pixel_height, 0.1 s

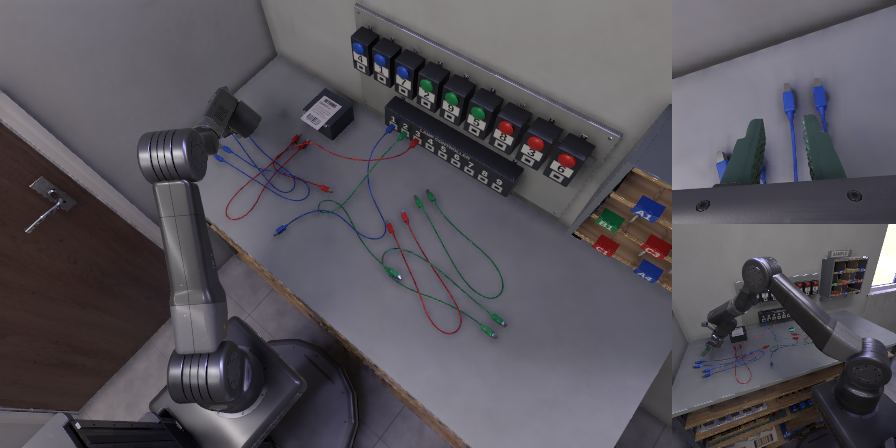R -460 1044 866, -48 69 54, 80 9 59, 30. Base. Camera 1145, -11 90 43, 99 12 0

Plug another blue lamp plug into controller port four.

R227123091504495491500 B500500500
